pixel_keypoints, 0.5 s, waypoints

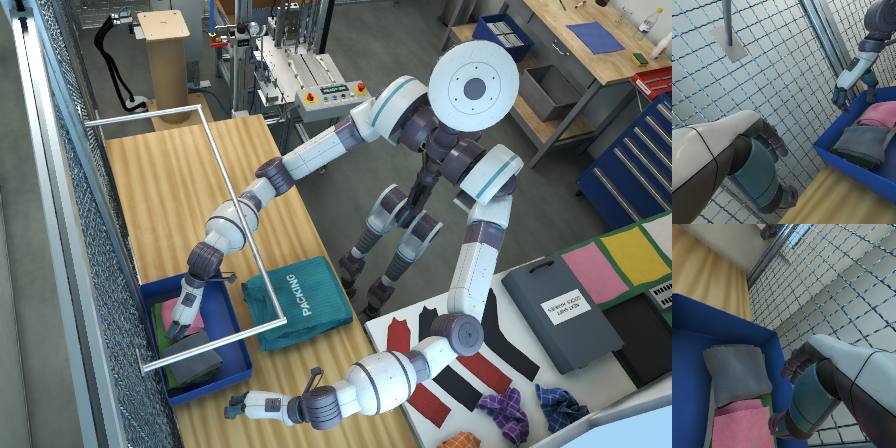R -489 311 1513, -44 50 74, -22 74 -63, 61, tips 21 17 153, 30 99 155, 5 99 154. L -244 510 1310, -51 47 72, 86 27 44, 51, tips 21 -23 153, 30 -94 154, 6 -93 154. Base. Camera 1669, 19 -54 -82

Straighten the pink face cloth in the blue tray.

R346601544333610530337647534t500500500i500500500m500500500 L428763500423778501397774499t500501500i500500500 B500500500
